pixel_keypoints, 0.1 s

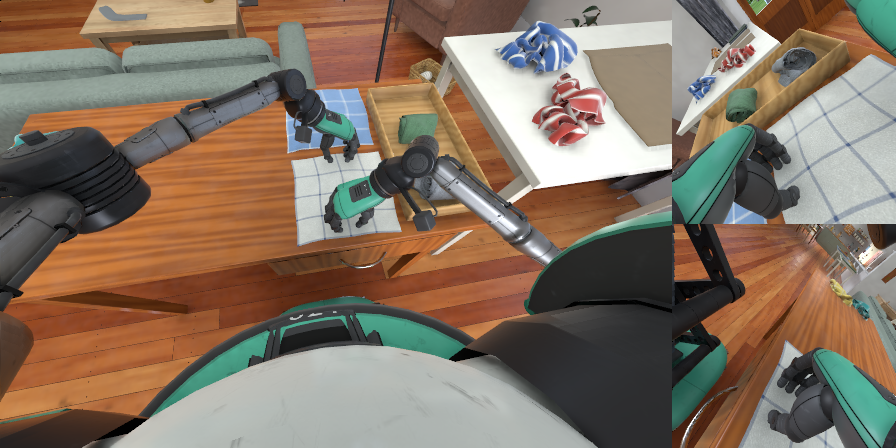R 31 3 517, -2 42 91, -98 15 -9, 30, tips 15 24 125, 21 69 125, 4 70 125, -12 70 122, -28 72 109. L 8 -177 599, -2 43 90, -98 15 -9, 29, tips 15 -25 124, 21 -69 125, 4 -69 125, -12 -70 122, -28 -72 110. Base. Head -10 58. Camera 1273, 2 -42 -91

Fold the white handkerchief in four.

R517462510521499508503504508t500500501i500500500m500500500r500501500l500500500 L503345509495403508509399507t500500500i500500500m500500500r500499500l500500500 B500500500
